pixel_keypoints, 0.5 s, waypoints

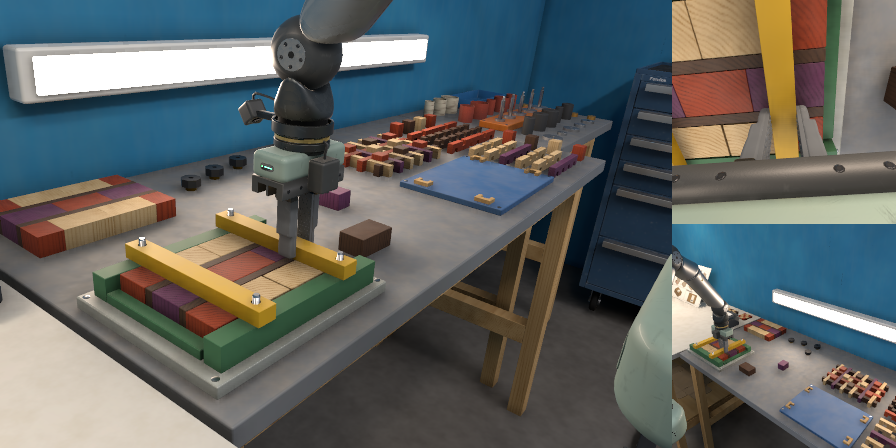R -48 23 695, -8 92 38, 60 -26 75, 23. Base. Camera 351, 7 -92 -38

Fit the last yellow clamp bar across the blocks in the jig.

R465384501444538493475517509
